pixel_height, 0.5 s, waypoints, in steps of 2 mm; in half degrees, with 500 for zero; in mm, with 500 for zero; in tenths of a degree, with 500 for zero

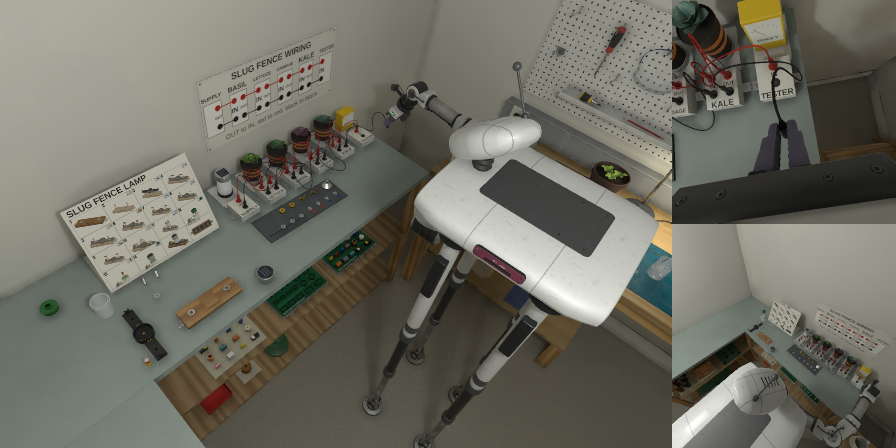R 325 1157 1580, -34 90 29, 66 1 75, 10. Base. Camera 2166, 7 76 65, 100 -9 0

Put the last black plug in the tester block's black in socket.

R370113504529504533490 B500500500
